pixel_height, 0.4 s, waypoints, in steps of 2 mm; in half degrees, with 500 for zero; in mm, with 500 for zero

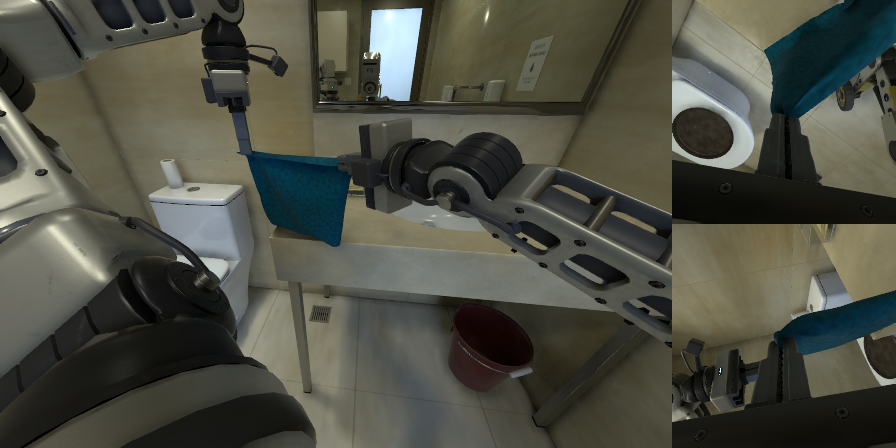R 17 105 381, -53 17 83, 14 98 -11, 2. L -174 96 456, 1 100 0, 29 0 -96, 2. Camera 1104, 0 51 86, 100 0 0

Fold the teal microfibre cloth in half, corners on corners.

R328153506478508534498 L222136514500498501502
